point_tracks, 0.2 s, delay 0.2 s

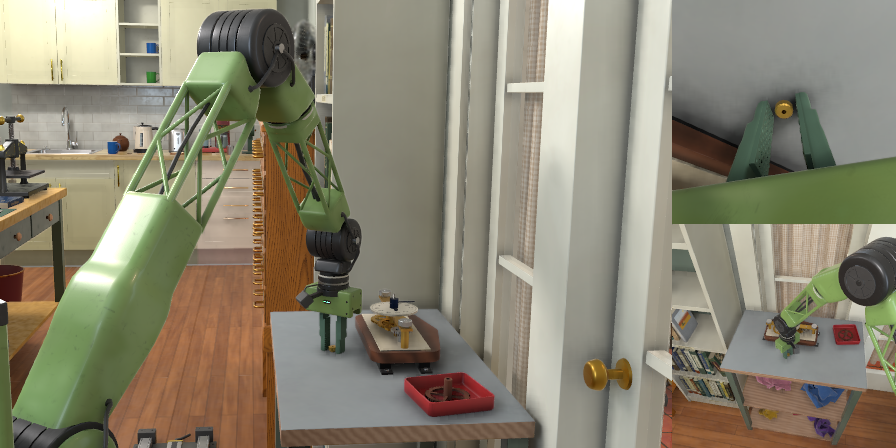R -7 267 1601, -1 99 17, -85 -10 52, 25. Base. Camera 526, 1 -99 -16
0: (332.4, 295.1, 1.581)
1: (341.0, 353.0, 1.589)
2: (322.7, 349.0, 1.613)
base: (0.000, 0.000, 0.000)

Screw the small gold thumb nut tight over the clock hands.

0: (332.3, 294.8, 1.581)
1: (337.1, 351.9, 1.594)
2: (326.4, 349.5, 1.608)
